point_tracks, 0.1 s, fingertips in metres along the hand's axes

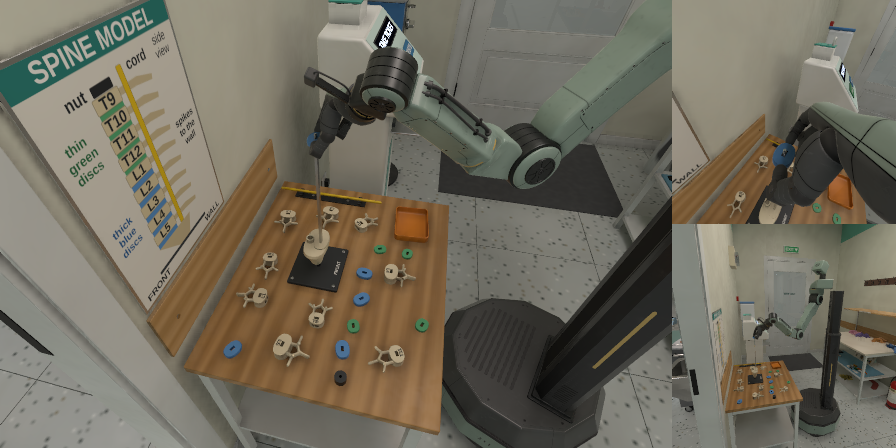R -42 -165 755, -48 58 66, 8 -72 69, 24, tips 23 27 128, 22 86 131, 8 53 82, -14 50 72. Base. Camera 825, -1 -71 -71
0: (343.4, 94.0, 0.676)
1: (313.3, 148.0, 0.740)
2: (315.8, 135.8, 0.770)
3 thumb: (0.023, 0.027, 0.128)
4 index: (0.022, 0.086, 0.131)
5 middle: (0.008, 0.053, 0.082)
6 ring: (-0.014, 0.050, 0.072)
base: (0.000, 0.000, 0.000)

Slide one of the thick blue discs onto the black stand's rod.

0: (343.3, 106.8, 0.694)
1: (313.9, 158.2, 0.759)
2: (316.2, 146.4, 0.787)
3 thumb: (0.023, 0.028, 0.128)
4 index: (0.022, 0.084, 0.130)
